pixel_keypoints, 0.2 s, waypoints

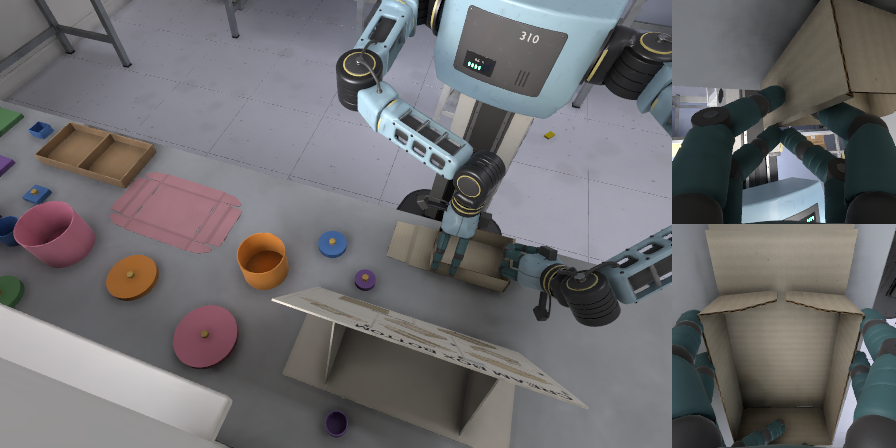R 250 41 862, 1 57 82, 33 -78 53, 109, tips 19 -65 132, 19 61 132, -19 60 132, -19 -65 131. L 378 68 832, -11 -22 97, -99 0 -11, 4, tips 18 14 131, 19 -6 131, -19 -8 132, -19 4 130. Base. Camera 781, -1 -57 -82

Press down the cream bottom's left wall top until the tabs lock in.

R627479501607559506618498496t500511503i500486503m500481504r500518505 L711576502671546502678546501t501484492i499527483m500530481r500479487 B500500500
